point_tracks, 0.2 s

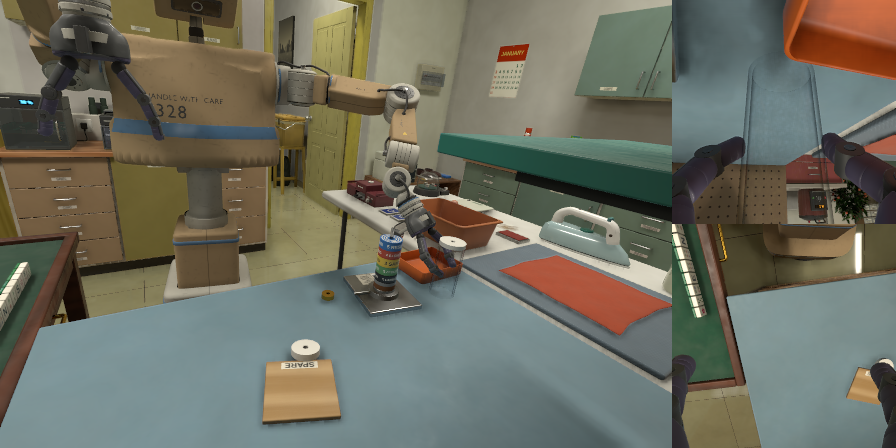R -356 -146 508, -9 93 35, 94 -4 33, 126, tips 0 -74 146, 0 74 147. L 260 101 787, 47 87 -17, 66 -21 72, 52, tips 0 34 146, 0 -35 146. Base. Camera 425, 8 -93 -35
0: (89.9, 39.9, 0.466)
1: (44.9, 125.0, 0.483)
2: (156.9, 130.5, 0.532)
3: (0.000, -0.074, 0.146)
4: (0.000, 0.074, 0.147)
10: (418.6, 221.8, 0.807)
11: (450.5, 261.0, 0.813)
12: (437.5, 270.3, 0.761)
13: (0.000, 0.034, 0.146)
14: (0.000, -0.035, 0.146)
base: (0.000, 0.000, 0.000)

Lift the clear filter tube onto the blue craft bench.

0: (89.8, 39.9, 0.466)
1: (44.8, 125.1, 0.483)
2: (156.8, 130.5, 0.532)
10: (418.1, 223.3, 0.809)
11: (448.7, 263.4, 0.809)
12: (438.4, 270.8, 0.768)
13: (0.000, 0.011, 0.140)
14: (0.000, -0.002, 0.136)
